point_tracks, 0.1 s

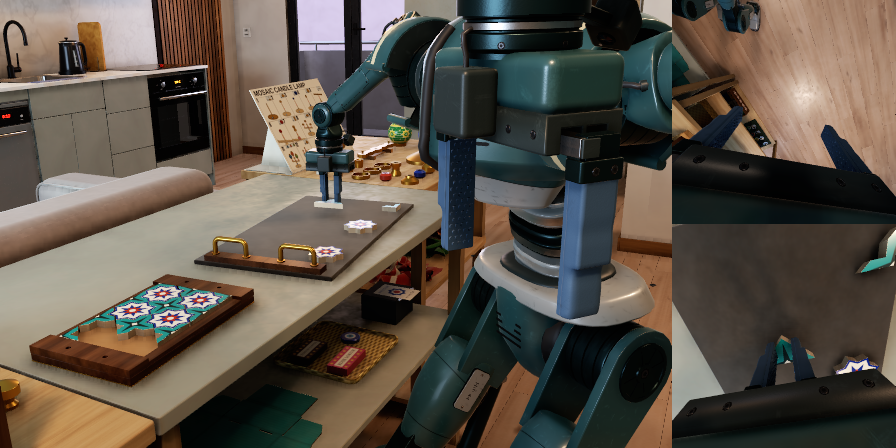R -11 -62 1675, 3 95 30, 93 8 -35, 21. L 104 20 406, 3 96 29, 36 26 -89, 110. Base. Camera 479, -3 -96 -29
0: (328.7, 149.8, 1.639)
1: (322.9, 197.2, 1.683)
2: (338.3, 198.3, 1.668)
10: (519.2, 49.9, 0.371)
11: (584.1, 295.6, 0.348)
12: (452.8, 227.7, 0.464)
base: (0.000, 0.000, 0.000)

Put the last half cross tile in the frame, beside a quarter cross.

0: (320.5, 147.6, 1.600)
1: (315.7, 196.3, 1.642)
2: (329.3, 197.2, 1.629)
10: (518.9, 50.0, 0.371)
11: (583.8, 295.7, 0.348)
12: (452.6, 227.8, 0.464)
